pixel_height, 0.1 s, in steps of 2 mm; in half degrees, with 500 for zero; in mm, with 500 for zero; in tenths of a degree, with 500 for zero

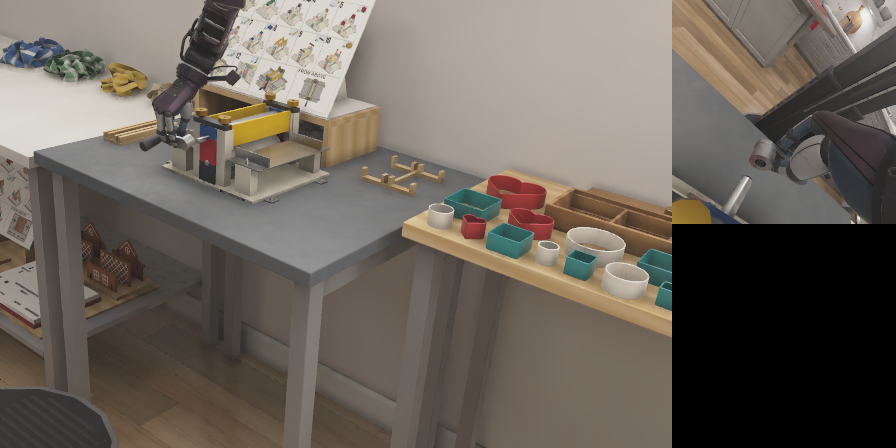R -280 487 1452, -2 99 14, -63 9 -77, 1, tips 12 33 105, 21 45 106, 6 46 106, -9 36 47, -18 35 42. Base. Camera 1415, 3 40 91, 100 -8 0

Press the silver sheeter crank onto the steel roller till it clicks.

R177138464487502509499t503519492i497490496m498489494r500500500l501500500 B500500500
